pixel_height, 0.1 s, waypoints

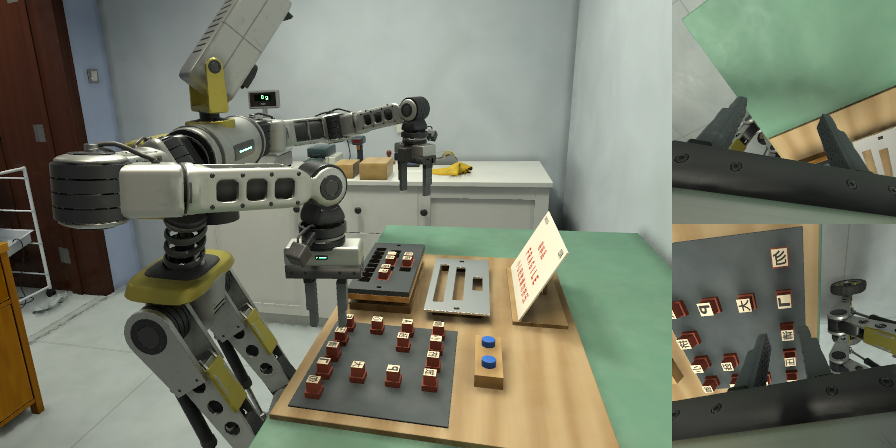R -28 351 707, 1 100 1, -99 1 14, 32. L 198 295 1336, 0 100 0, 56 0 -83, 80. Base. Camera 448, -1 28 96, 100 5 0

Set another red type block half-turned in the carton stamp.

R322340071499513501500 L413188152499500501500 B500500500
